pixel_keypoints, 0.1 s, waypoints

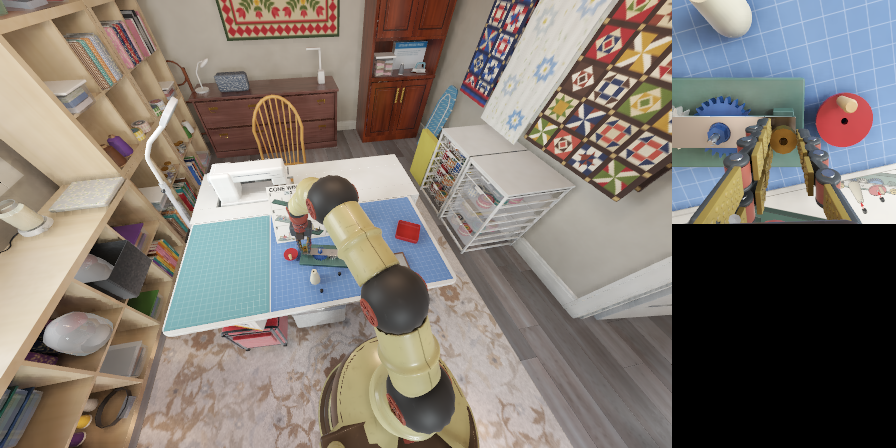R -151 113 1085, 0 64 77, -100 -2 1, 25. Camera 988, 0 -64 -77

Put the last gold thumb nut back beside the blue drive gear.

R465512503472534503465534503
